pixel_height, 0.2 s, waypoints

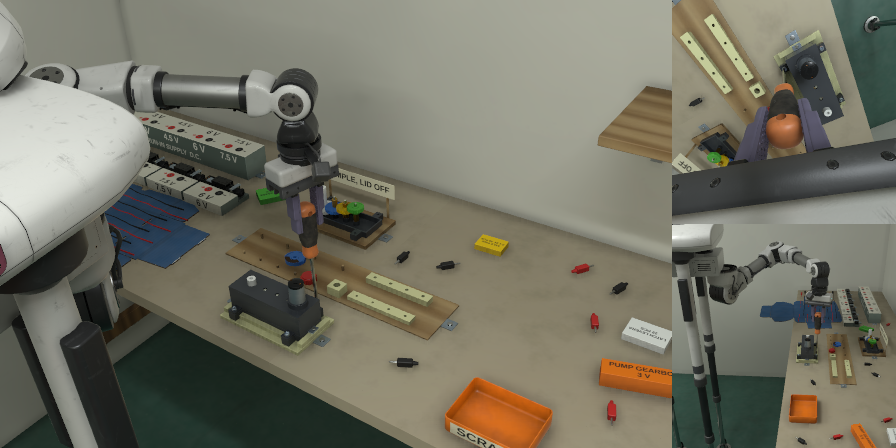R -89 683 1062, 1 100 -1, -79 0 -61, 31. Camera 892, -3 55 84, 100 6 0

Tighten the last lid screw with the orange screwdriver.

R306223204500488500491
